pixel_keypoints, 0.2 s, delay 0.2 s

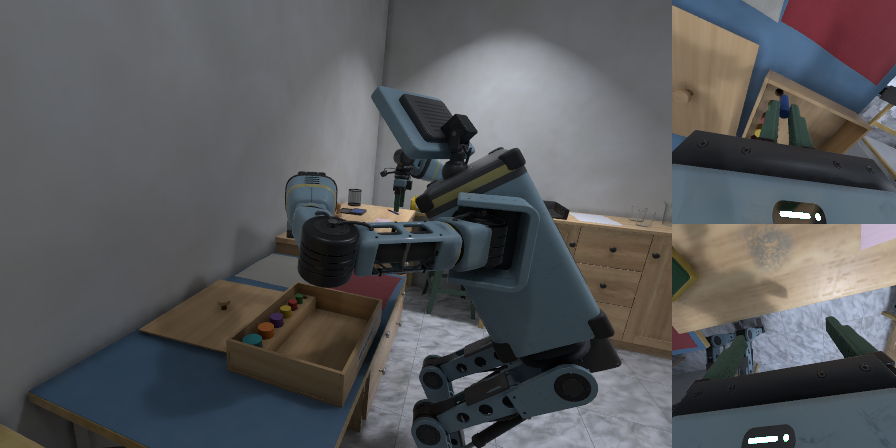R 271 -76 1438, -5 97 25, 34 -22 91, 110. L -73 105 887, -6 96 26, 99 9 -11, 14. Base. Camera 462, 5 -97 -25

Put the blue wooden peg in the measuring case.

R564431500 L469511499473577497464576498 B500500500
